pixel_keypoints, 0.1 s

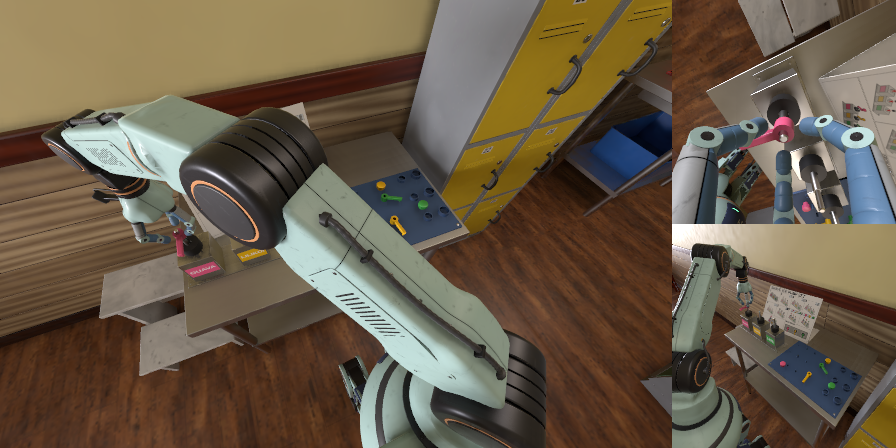R -375 14 601, 0 55 84, 55 -70 46, 38, tips 0 -27 146, 23 13 146, -23 13 147. Base. Head -21 57. Camera 703, 0 -55 -84

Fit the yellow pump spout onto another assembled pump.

R313441461334508466356482468t500499500i501500500m500500500 B500500500
